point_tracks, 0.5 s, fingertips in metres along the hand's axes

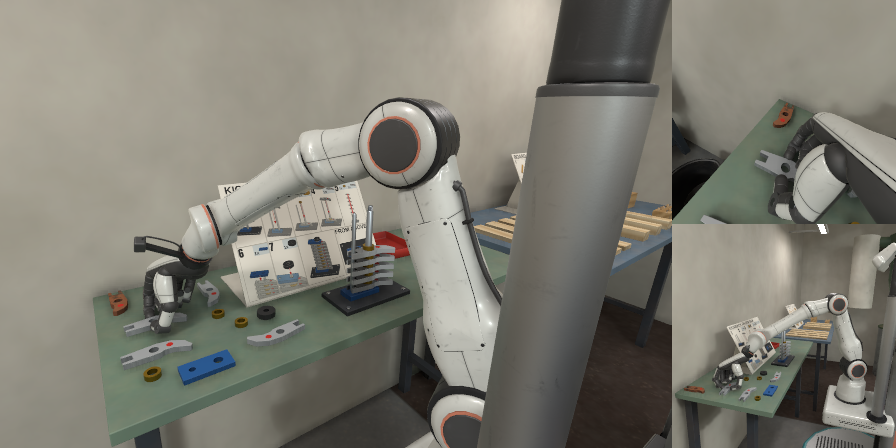R -392 221 789, -25 97 5, -62 -20 75, 14, tips 24 41 154, 25 91 155, 9 62 99, -14 57 89, -30 56 79. Base. Camera 451, 2 -95 -30
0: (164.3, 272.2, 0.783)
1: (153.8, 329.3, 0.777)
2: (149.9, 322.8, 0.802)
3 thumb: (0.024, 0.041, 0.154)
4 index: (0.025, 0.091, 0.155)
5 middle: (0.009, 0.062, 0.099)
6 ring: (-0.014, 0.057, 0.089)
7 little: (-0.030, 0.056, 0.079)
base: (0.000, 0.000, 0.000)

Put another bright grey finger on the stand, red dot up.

0: (169.1, 246.5, 0.767)
1: (157.5, 303.4, 0.765)
2: (155.1, 300.0, 0.780)
3 thumb: (0.025, 0.056, 0.148)
4 index: (0.028, 0.074, 0.148)
5 middle: (0.009, 0.062, 0.091)
6 ring: (-0.015, 0.059, 0.081)
7 little: (-0.030, 0.059, 0.073)
